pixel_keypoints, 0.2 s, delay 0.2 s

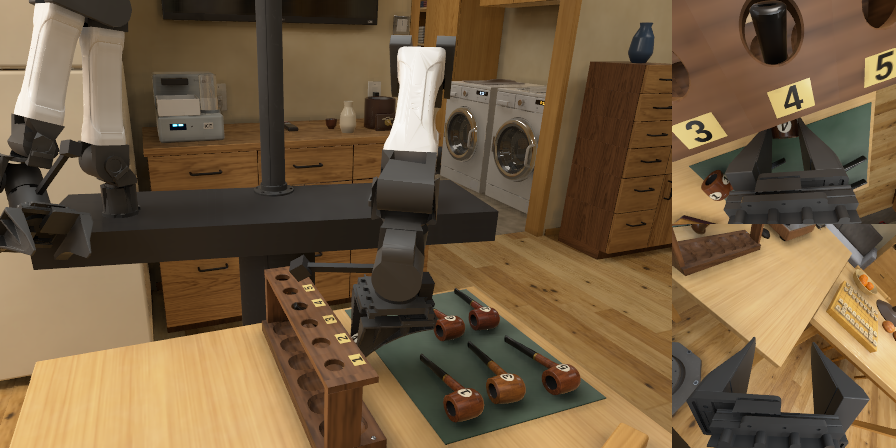R -401 36 733, 48 75 -45, -60 -10 -80, 75. L 31 171 724, -7 87 48, -14 -49 86, 34. Camera 447, 2 -94 -35

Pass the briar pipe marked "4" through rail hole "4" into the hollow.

R208447500 L527569498513657491519689503
